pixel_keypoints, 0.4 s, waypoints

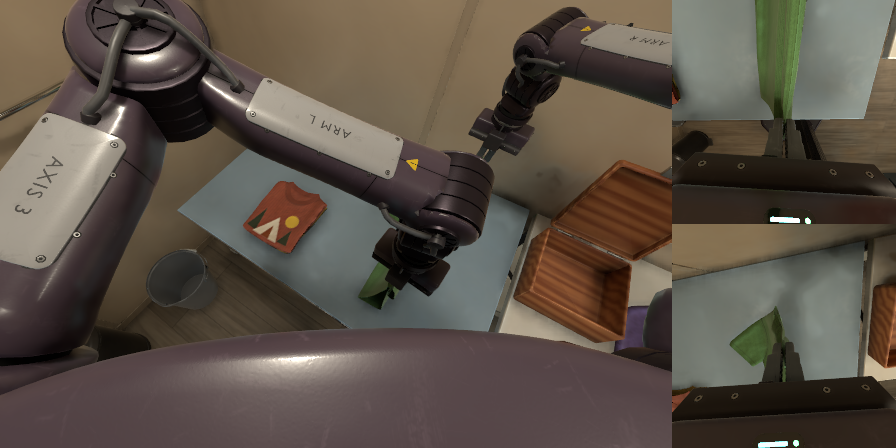R 361 -155 668, 0 50 86, 78 54 -32, 4. L 119 108 516, 1 51 86, 78 54 -32, 3. Base. Camera 1516, 0 -50 -86

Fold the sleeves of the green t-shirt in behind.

R683336436649398445656403448 L573533433562580448554570446 B500500500
